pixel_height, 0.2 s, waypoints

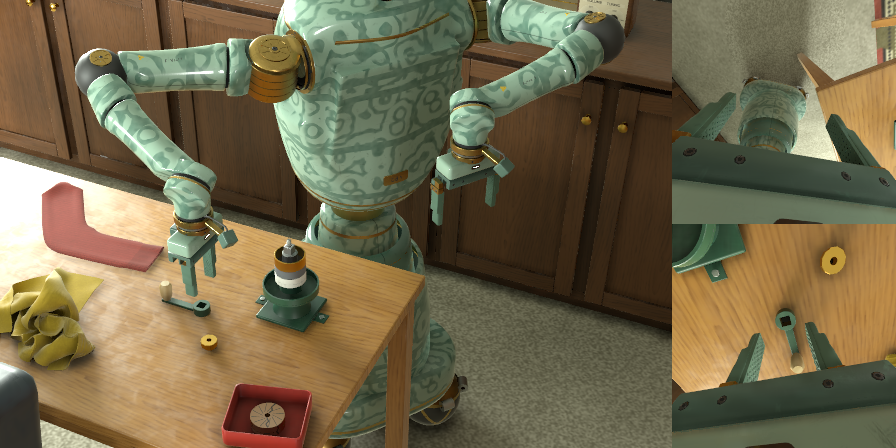R -256 1191 1472, 0 100 0, -45 0 -89, 51. L 232 1129 1604, 0 100 1, -87 0 -49, 110. Camera 1268, -1 59 81, 100 1 0

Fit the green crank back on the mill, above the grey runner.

R199287057500498500500 L463207139
